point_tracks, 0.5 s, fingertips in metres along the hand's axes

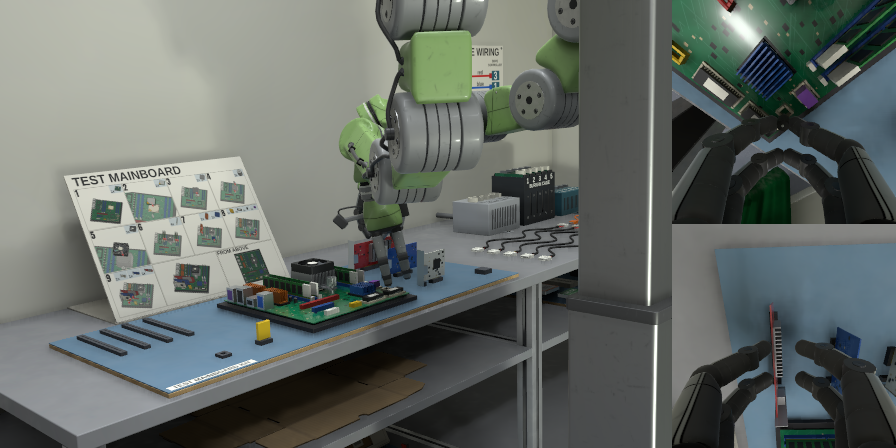R 99 17 1760, 4 99 16, 70 8 -71, 23, tips 19 -20 147, 18 19 147, -18 19 147, -18 -20 147. L 113 94 1496, 24 96 16, 1 -16 99, 8, tips 18 10 147, 18 -13 148, -18 -6 145, -18 6 145. Base. Camera 1258, -4 -99 -16
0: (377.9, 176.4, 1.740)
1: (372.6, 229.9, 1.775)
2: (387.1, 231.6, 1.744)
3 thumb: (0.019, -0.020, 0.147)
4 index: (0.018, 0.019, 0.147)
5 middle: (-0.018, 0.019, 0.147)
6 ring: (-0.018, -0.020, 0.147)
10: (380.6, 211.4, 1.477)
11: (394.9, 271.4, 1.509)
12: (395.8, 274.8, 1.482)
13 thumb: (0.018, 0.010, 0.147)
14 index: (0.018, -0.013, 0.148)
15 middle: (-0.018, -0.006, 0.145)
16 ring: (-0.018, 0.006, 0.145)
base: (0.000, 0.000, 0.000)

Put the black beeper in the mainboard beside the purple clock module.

0: (377.9, 176.4, 1.740)
1: (372.6, 229.8, 1.775)
2: (387.0, 231.6, 1.744)
3 thumb: (0.019, -0.019, 0.147)
10: (379.8, 211.4, 1.475)
11: (394.2, 271.9, 1.504)
12: (394.9, 274.4, 1.485)
13 thumb: (0.018, 0.001, 0.143)
14 index: (0.018, -0.002, 0.143)
15 middle: (-0.018, 0.001, 0.142)
16 ring: (-0.018, -0.001, 0.142)
